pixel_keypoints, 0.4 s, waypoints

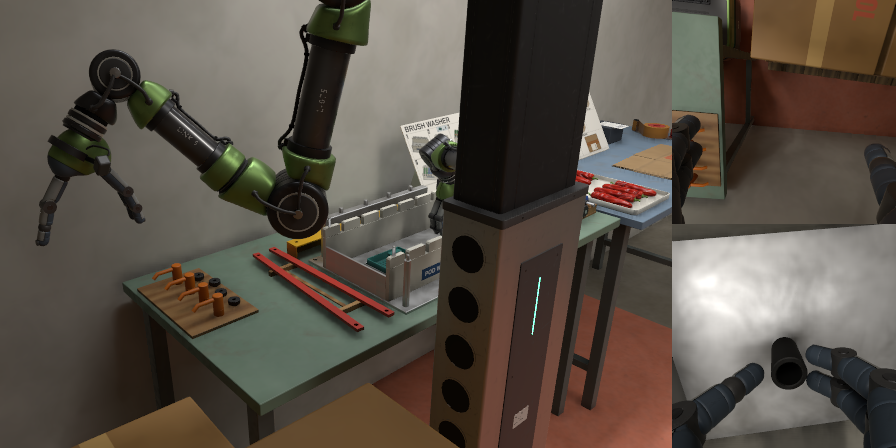R 307 12 1698, -5 94 33, -76 18 -62, 33, tips 0 -25 144, 12 26 146, -12 25 146. L -389 0 971, 0 92 39, -76 25 -60, 126, tips 0 75 145, 12 -74 147, -12 -74 147. Base. Camera 719, 0 -92 -39

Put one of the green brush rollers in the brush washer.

R623356466625419473608424465t500489501i500508500m500509500 L244390500 B500500500
